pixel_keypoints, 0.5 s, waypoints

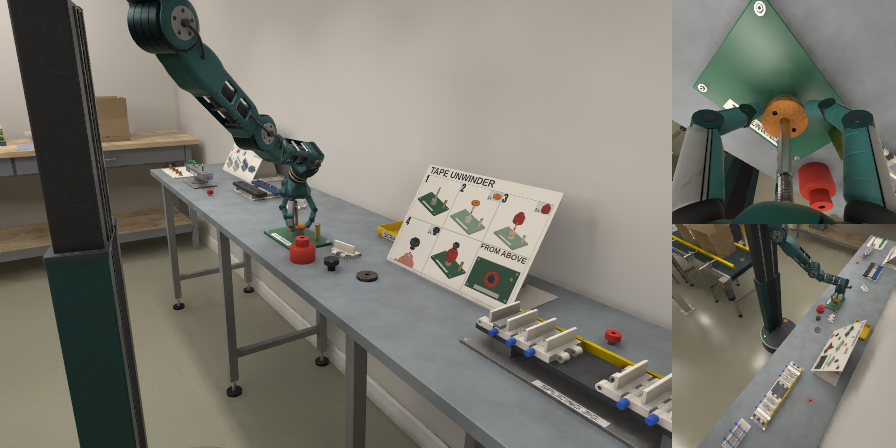R -128 1 1565, 0 95 30, 75 20 -64, 53, tips 0 -34 152, 31 18 152, -30 18 152. Base. Camera 517, 0 -95 -30

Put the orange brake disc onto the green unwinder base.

R458422490450474493469482487t500494500i505503500m494503500 B500500500
